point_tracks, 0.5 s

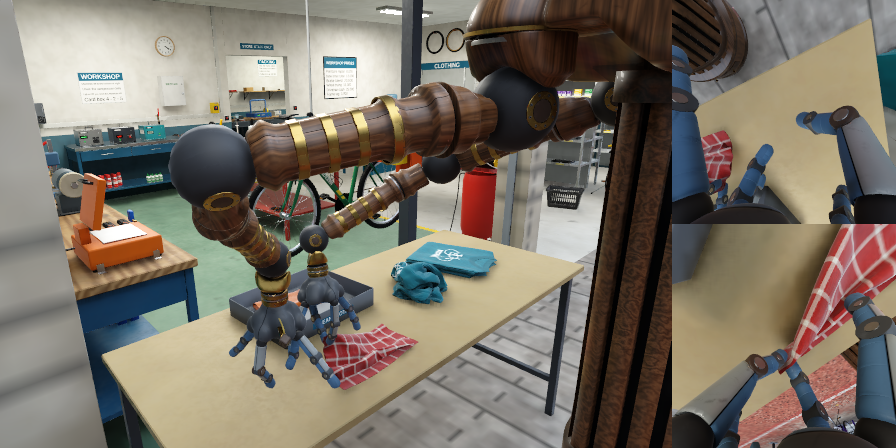R -28 322 1283, 12 99 8, 62 -1 -79, 0, tips 0 -6 181, 115 0 177, 0 13 180, -116 0 177. L -130 344 1051, 3 96 29, -48 27 -83, 55, tips 0 37 179, 146 0 158, 0 -37 179, -140 0 163. Base. Camera 789, -3 -96 -29
0: (320.1, 295.0, 1.273)
1: (323.2, 335.5, 1.291)
2: (327.4, 336.8, 1.275)
3: (0.000, -0.006, 0.181)
4: (0.115, 0.000, 0.177)
5: (0.000, 0.013, 0.180)
6: (-0.116, 0.000, 0.177)
10: (275.9, 324.6, 1.016)
11: (269.8, 379.3, 1.020)
12: (288.5, 361.9, 1.082)
13: (0.000, 0.037, 0.179)
14: (0.146, 0.000, 0.158)
15: (0.000, -0.037, 0.179)
16: (-0.140, 0.000, 0.163)
base: (0.000, 0.000, 0.000)

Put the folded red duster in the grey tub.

0: (316.1, 278.0, 1.280)
1: (321.9, 320.5, 1.273)
2: (325.8, 320.3, 1.257)
3: (0.000, 0.028, 0.156)
5: (0.000, -0.034, 0.143)
10: (275.9, 324.7, 1.016)
11: (269.7, 379.5, 1.019)
12: (288.5, 362.0, 1.082)
15: (0.000, -0.038, 0.179)
16: (-0.146, 0.000, 0.157)
